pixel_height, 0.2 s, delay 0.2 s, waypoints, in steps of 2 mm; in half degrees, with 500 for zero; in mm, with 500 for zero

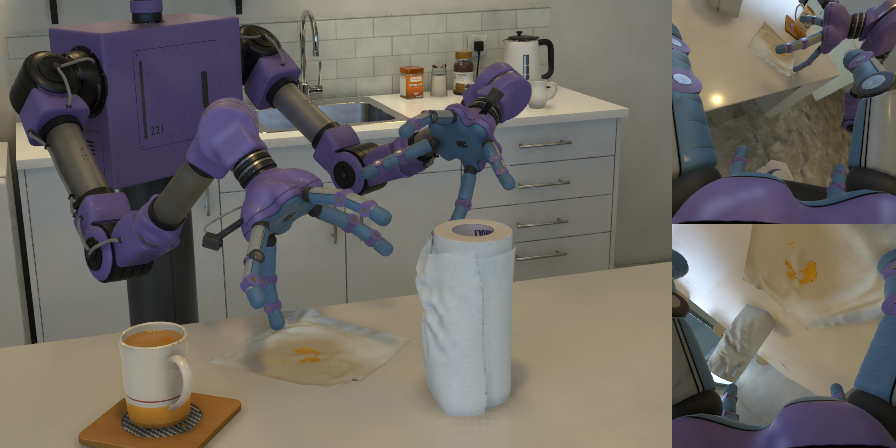R -18 502 1378, 54 71 -45, 63 1 78, 195, tips 0 -137 159, 137 0 162, 0 137 162, -137 0 162. L 145 449 1690, -55 44 -71, -35 -89 -29, 195, tips 0 110 179, 145 0 159, 0 -110 179, -146 0 157. Camera 1633, -1 29 96, 100 2 0

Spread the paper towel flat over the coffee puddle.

R326262578501499499500t500500500i501500499m500501499r499500500 L429183592500500500499i502500498m500500500r500500500
